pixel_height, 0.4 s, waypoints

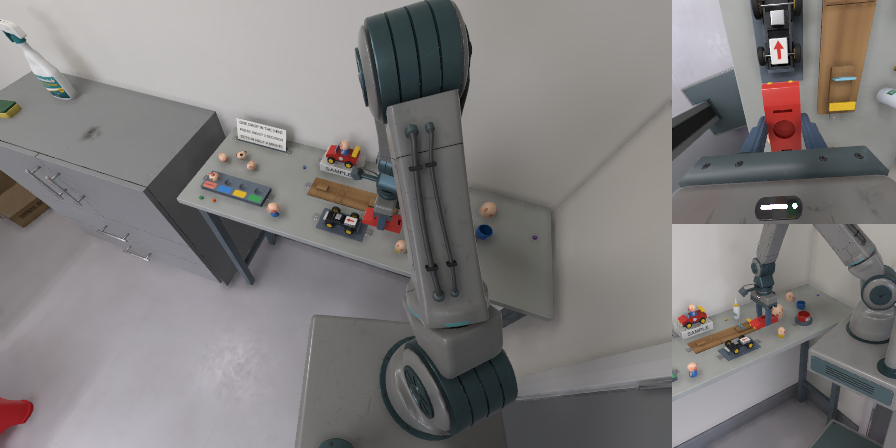R 131 694 468, 1 100 0, 33 0 95, 45. Base. Camera 788, 0 84 54, 100 0 0

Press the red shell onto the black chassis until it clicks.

R348208088500501501490 B500500500
